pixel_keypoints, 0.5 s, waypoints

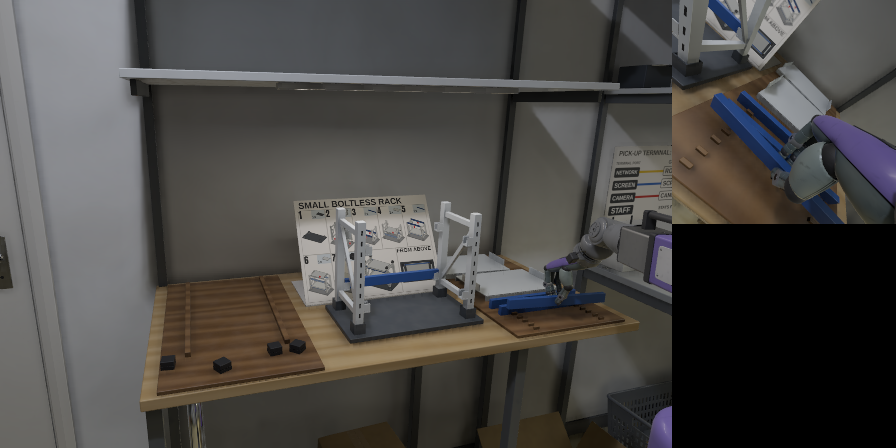R 566 192 1226, -1 97 25, -36 -24 90, 7, tips 16 38 121, 21 61 122, 4 58 123, -13 55 119, -28 57 107. Base. Camera 544, 1 -97 -25

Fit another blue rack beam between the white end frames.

R723535496719603500715599494t500519492i499489497m501492496r500498500l500501500 B500499500
